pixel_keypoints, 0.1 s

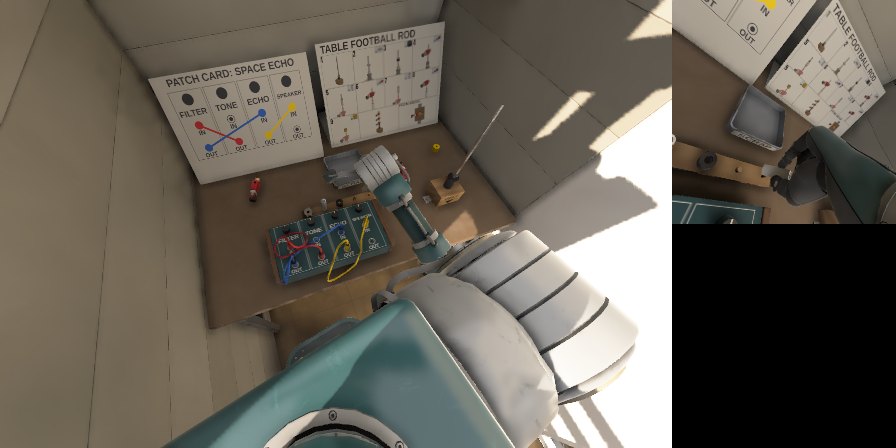R 99 -118 718, 17 44 88, -3 -89 45, 4, tips 17 33 124, 16 59 126, 7 44 66, -10 42 59, -22 41 53. Head -30 63. Camera 1398, 0 -45 -89

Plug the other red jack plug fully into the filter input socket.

R518399506529442502528436497t500506499i501493498m500500499r500500499l501500499
